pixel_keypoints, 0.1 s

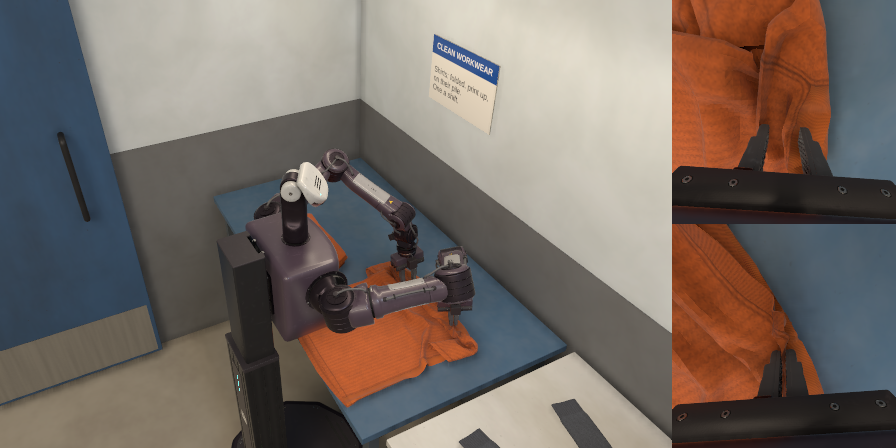R 393 326 1961, 9 78 62, 100 -5 -8, 4. L 262 201 2117, 11 84 54, 90 -31 29, 33. Base. Camera 2237, -1 -81 -58

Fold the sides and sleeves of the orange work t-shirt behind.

R617606500614643500618643500 L569543502 B500500500
